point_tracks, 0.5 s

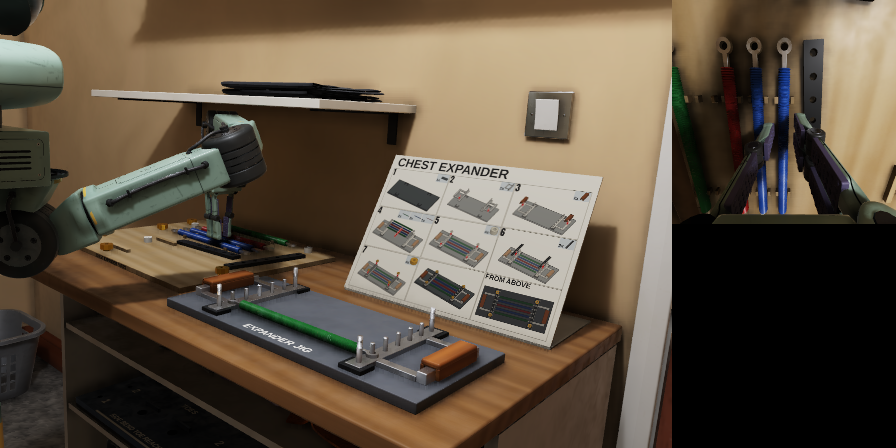R -274 14 1453, -5 98 19, -68 10 -72, 24. Base. Camera 354, 5 -98 -19
0: (220.4, 178.7, 1.431)
1: (227.2, 227.9, 1.469)
2: (211.9, 229.9, 1.437)
base: (0.000, 0.000, 0.000)

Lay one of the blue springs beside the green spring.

0: (214.8, 180.9, 1.448)
1: (221.7, 229.4, 1.486)
2: (206.5, 231.5, 1.454)
